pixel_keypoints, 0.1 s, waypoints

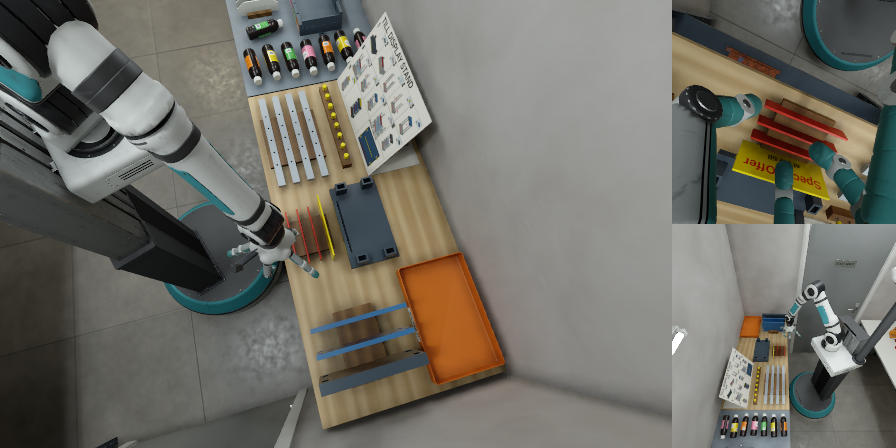R -154 73 858, -4 30 95, 23 -92 30, 56, tips 0 -44 147, 113 -37 129, 19 26 147, -19 26 147, -113 -37 129. Base. Camera 1026, 3 -31 -95

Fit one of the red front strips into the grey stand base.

R438518528440548529447523519t500515500i500500500m492488500r508488500l500500500
